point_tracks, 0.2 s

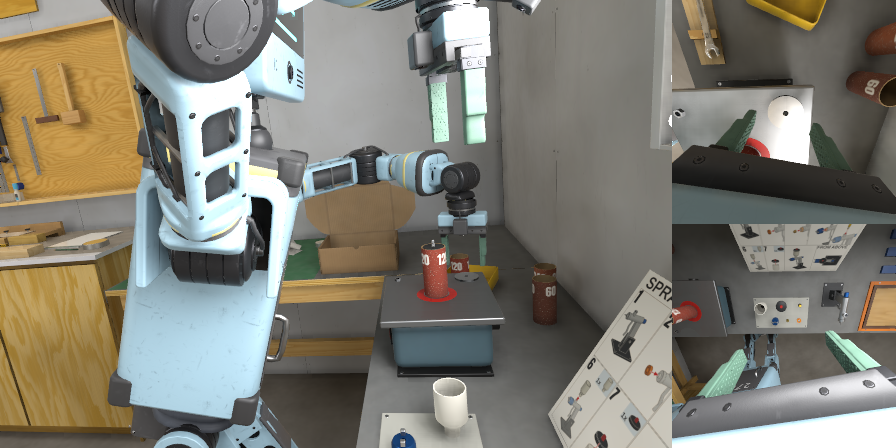R 141 -108 491, 12 97 22, 5 21 -98, 110. L 322 90 1039, 12 97 21, 90 -1 -43, 75. Base. Camera 531, -12 -97 -21
0: (447.7, 22.8, 0.465)
1: (438.2, 131.8, 0.555)
2: (474.8, 131.4, 0.428)
10: (461.1, 212.3, 1.013)
11: (483.6, 259.6, 1.018)
12: (444.2, 258.6, 1.060)
base: (0.000, 0.000, 0.000)

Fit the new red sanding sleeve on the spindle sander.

0: (447.9, 22.6, 0.465)
1: (438.4, 131.6, 0.555)
2: (475.1, 131.2, 0.428)
10: (462.0, 219.1, 1.017)
11: (483.0, 266.1, 1.023)
12: (446.6, 265.0, 1.061)
